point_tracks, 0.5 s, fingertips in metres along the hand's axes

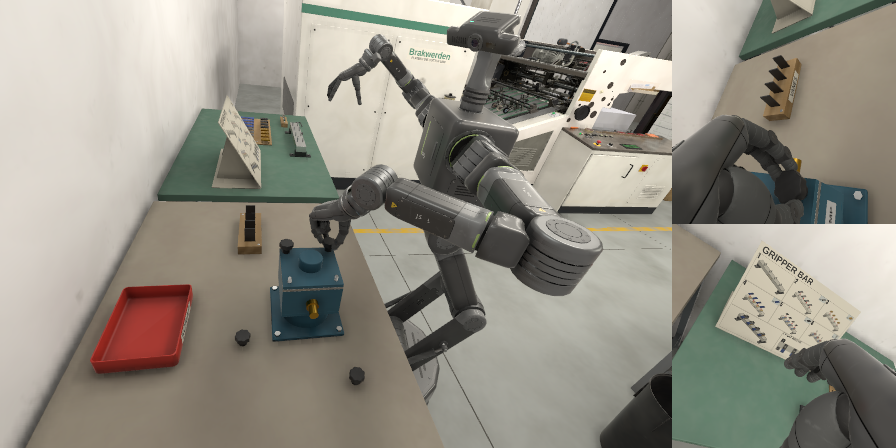R 35 -488 1267, -13 83 54, -99 -12 -5, 96, tips 15 -12 123, 21 106 124, 4 106 125, -13 107 122, -28 104 102. L -15 40 775, -12 83 55, 72 45 -53, 23, tips 13 -28 124, 24 -66 125, 5 -66 125, -10 -42 56, -22 -42 51. Base. Camera 641, 13 -83 -54
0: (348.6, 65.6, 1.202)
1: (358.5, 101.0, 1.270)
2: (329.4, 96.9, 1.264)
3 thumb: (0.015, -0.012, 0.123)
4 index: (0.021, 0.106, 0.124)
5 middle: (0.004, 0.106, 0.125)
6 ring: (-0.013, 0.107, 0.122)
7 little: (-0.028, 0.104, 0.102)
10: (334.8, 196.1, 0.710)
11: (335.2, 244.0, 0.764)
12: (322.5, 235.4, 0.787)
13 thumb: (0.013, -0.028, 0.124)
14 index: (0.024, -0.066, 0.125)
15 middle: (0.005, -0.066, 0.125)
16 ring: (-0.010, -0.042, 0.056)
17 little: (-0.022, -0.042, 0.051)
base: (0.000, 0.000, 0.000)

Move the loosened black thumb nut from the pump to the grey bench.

0: (348.7, 65.6, 1.202)
1: (358.6, 101.0, 1.270)
2: (329.4, 96.9, 1.264)
10: (335.5, 195.9, 0.710)
11: (334.9, 239.8, 0.777)
12: (323.1, 239.3, 0.773)
13 thumb: (0.018, -0.050, 0.117)
14 index: (0.022, -0.055, 0.122)
15 middle: (0.005, -0.056, 0.121)
16 ring: (-0.011, -0.042, 0.056)
17 little: (-0.021, -0.041, 0.052)
